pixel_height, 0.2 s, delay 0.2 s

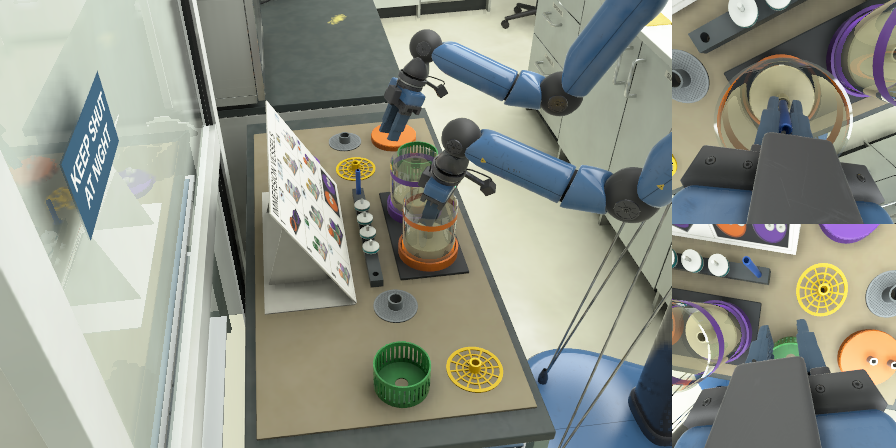R 89 877 1391, -38 91 -16, -42 -2 91, 32. L 156 913 1101, -22 97 12, 48 0 88, 15. Base. Camera 1026, -3 64 77, 100 5 0

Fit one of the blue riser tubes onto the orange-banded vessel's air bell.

R388131149 L429223093500500499485 B500500500
